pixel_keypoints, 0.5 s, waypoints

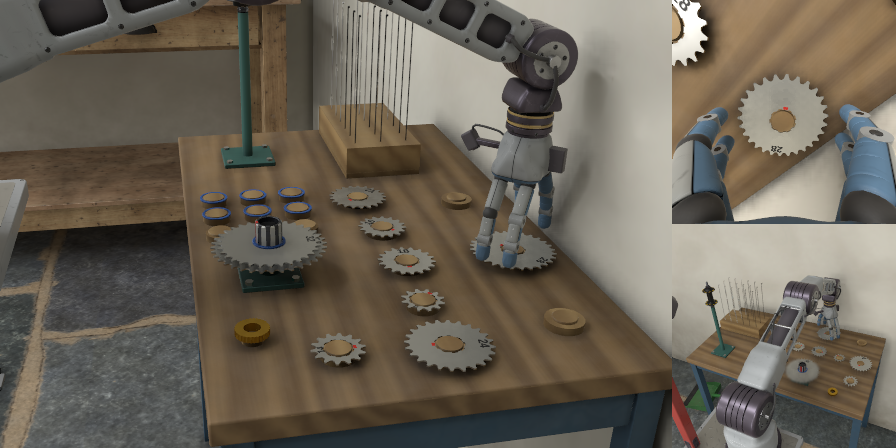R 248 14 1124, -2 91 42, 52 -35 78, 126, tips 19 -71 147, 18 71 147, -18 71 147, -18 -71 147. Base. Camera 519, 1 -91 -42

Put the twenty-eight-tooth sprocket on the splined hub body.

R686413507657562508692506504t500500500i500500500m500500500r500500500 B500500500
